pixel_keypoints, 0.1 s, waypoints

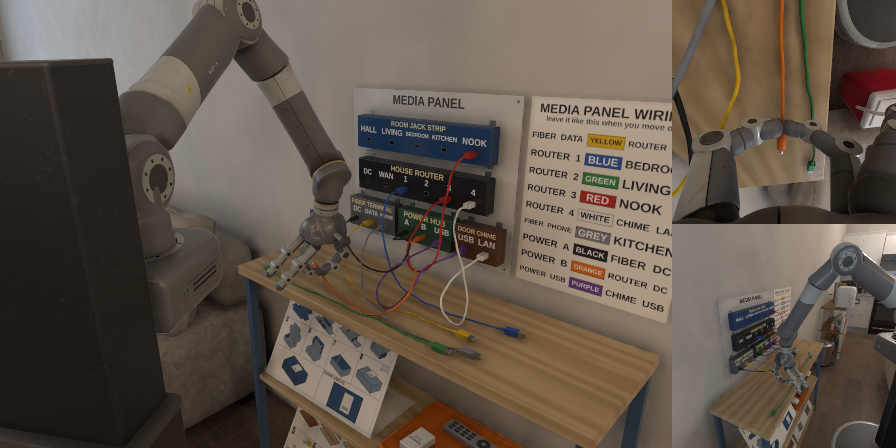R -40 125 1319, -9 89 45, -86 16 -48, 0, tips 0 -13 158, 30 126 155, 0 8 160, -30 126 155. Base. Camera 582, -3 -95 -33

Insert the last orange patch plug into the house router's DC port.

R488484492t500504497i500499500m500492495r500500500
